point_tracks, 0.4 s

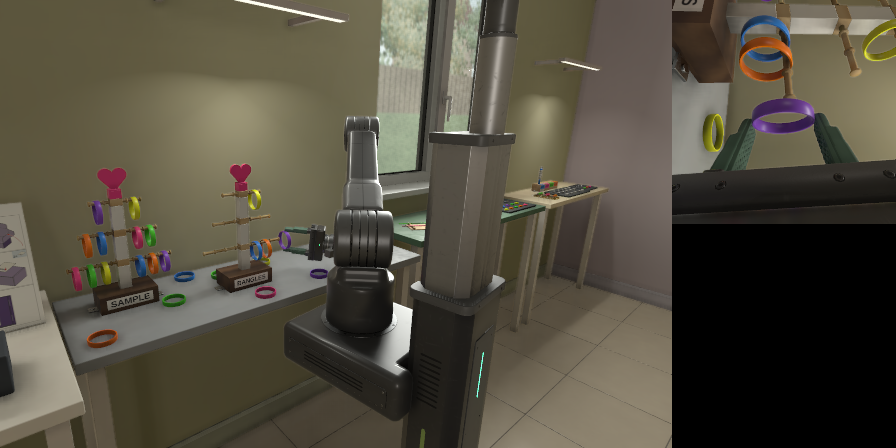R -159 51 1334, -99 -12 0, 11 -93 -36, 60. Base. Camera 522, 3 -96 -27
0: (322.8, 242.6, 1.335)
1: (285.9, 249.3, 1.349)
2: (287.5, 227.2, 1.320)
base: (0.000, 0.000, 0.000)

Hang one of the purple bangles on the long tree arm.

0: (317.2, 244.7, 1.322)
1: (280.0, 250.8, 1.335)
2: (281.4, 230.0, 1.308)
